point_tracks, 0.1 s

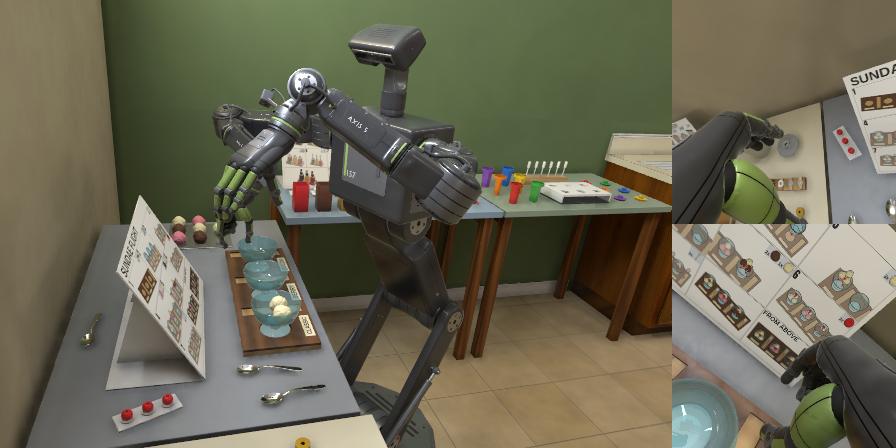R -265 46 1352, 9 93 36, -92 21 -33, 29, tips 15 16 124, 15 77 126, 6 43 74, -10 40 66, -22 39 59. L -152 -33 894, -8 92 38, 76 -19 62, 96, tips 15 12 123, 21 -106 124, 4 -106 125, -13 -107 122, -28 -104 102. Base. Camera 722, 8 -92 -38
0: (227.9, 197.5, 1.309)
1: (244.3, 238.2, 1.360)
2: (226.0, 242.3, 1.344)
3: (0.015, 0.016, 0.124)
4: (0.015, 0.077, 0.126)
5: (0.006, 0.043, 0.074)
6: (-0.010, 0.040, 0.066)
7: (-0.022, 0.039, 0.059)
10: (249.7, 137.2, 0.849)
11: (276.2, 199.2, 0.930)
12: (219.1, 210.3, 0.858)
13: (0.015, 0.012, 0.123)
14: (0.021, -0.106, 0.124)
15: (0.004, -0.106, 0.125)
16: (-0.013, -0.107, 0.122)
17: (-0.028, -0.104, 0.102)
base: (0.000, 0.000, 0.000)

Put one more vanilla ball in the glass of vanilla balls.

0: (219.0, 189.8, 1.351)
1: (234.5, 229.2, 1.405)
2: (216.5, 232.7, 1.391)
3: (0.015, 0.016, 0.125)
5: (0.006, 0.044, 0.074)
7: (-0.021, 0.039, 0.059)
10: (249.6, 136.8, 0.849)
11: (276.2, 198.8, 0.931)
12: (219.1, 209.9, 0.859)
